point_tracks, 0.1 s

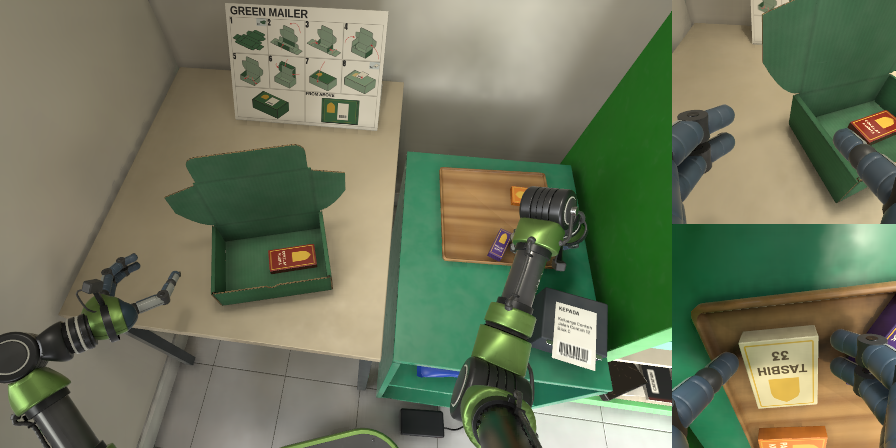R 462 52 911, 6 33 94, -99 -9 9, 69, tips 0 -44 145, 12 43 147, -12 43 147. L -354 90 761, 30 -59 75, 95 25 -18, 74, tips 0 47 145, 12 -45 147, -12 -45 147. Base. Camera 859, -4 -49 -87
0: (560.3, 228.8, 0.798)
1: (555.4, 247.2, 0.907)
2: (515.3, 243.7, 0.915)
3: (0.000, -0.044, 0.145)
4: (0.012, 0.043, 0.147)
5: (-0.012, 0.043, 0.147)
10: (105.0, 317.7, 0.671)
11: (172.5, 276.7, 0.752)
12: (130.1, 263.3, 0.770)
13: (0.000, 0.047, 0.145)
14: (0.012, -0.045, 0.147)
15: (-0.012, -0.045, 0.147)
base: (0.000, 0.000, 0.000)

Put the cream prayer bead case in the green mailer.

0: (560.3, 229.0, 0.798)
1: (553.8, 247.2, 0.907)
2: (517.0, 243.9, 0.914)
3: (0.000, -0.039, 0.145)
4: (0.012, 0.038, 0.147)
5: (-0.012, 0.038, 0.147)
10: (105.0, 317.6, 0.671)
11: (172.5, 276.7, 0.752)
12: (130.2, 263.3, 0.770)
13: (0.000, 0.046, 0.145)
